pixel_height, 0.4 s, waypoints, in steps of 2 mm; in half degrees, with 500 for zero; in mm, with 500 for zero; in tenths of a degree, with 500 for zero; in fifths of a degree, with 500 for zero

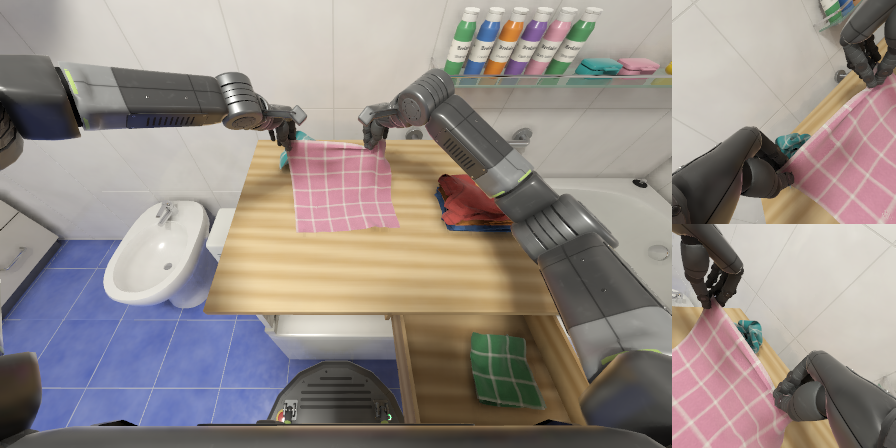R 88 383 551, -7 99 16, -39 -17 91, 0, tips 14 42 124, 22 49 125, 4 48 127, -13 47 121, -28 49 109. L -120 385 550, 5 98 17, -24 18 -95, 0, tips 14 -40 125, 21 -52 126, 4 -51 126, -12 -47 121, -28 -49 110. Base. Head 0 50. Camera 1366, 0 80 61, 100 0 0

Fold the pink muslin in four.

R368144486501501500500t502513495i499493497m500496497r500501500l500500500 L290144486500500500500t501486495i499511496m500505498r500500500l500500500 B500500500
